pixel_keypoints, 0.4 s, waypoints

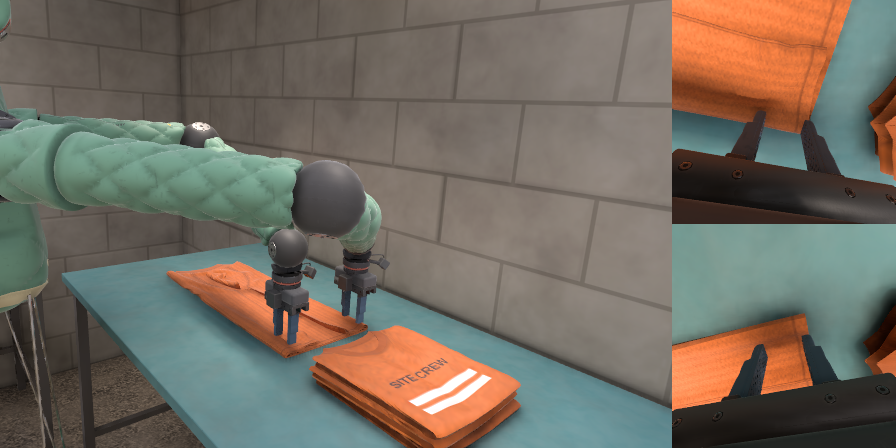R 43 237 1249, -6 97 22, 65 21 -73, 43. L -119 256 1112, -6 97 22, 66 21 -72, 43. Base. Camera 1343, 6 -97 -22

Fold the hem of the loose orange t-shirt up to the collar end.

R519570501508629501524642501 L450595497457675497441660497 B500500500
